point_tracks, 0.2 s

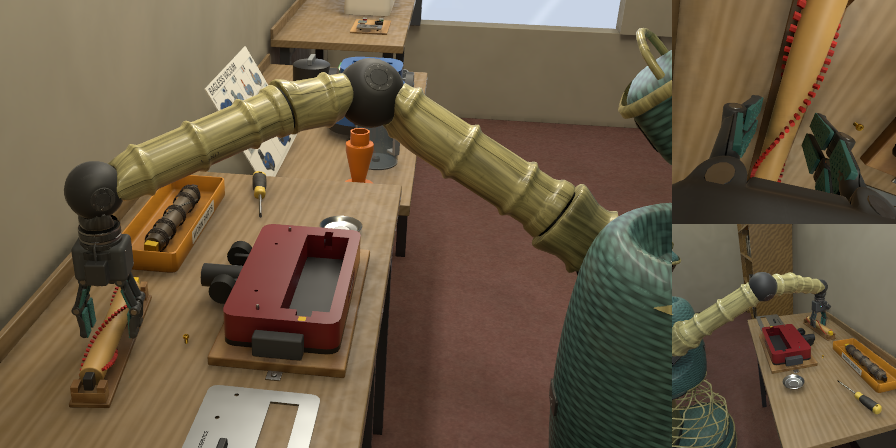R -361 157 1335, -1 90 44, 100 1 0, 64. Camera 744, 2 -90 -44
0: (102.0, 254.8, 1.283)
1: (84.4, 320.5, 1.335)
2: (136.5, 320.9, 1.335)

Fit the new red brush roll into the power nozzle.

0: (102.6, 254.9, 1.283)
1: (97.1, 320.6, 1.335)
2: (124.3, 320.9, 1.335)
